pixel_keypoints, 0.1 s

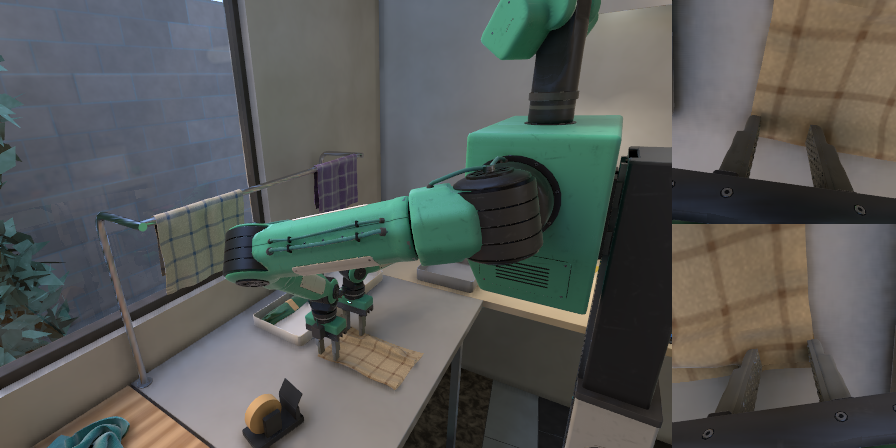R 58 328 1172, 4 95 32, -82 -15 56, 42. L -21 368 1073, 8 93 36, 81 15 -56, 42. Base. Camera 730, -5 -94 -34

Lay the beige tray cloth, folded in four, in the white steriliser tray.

R517606500 L488639501 B500500500
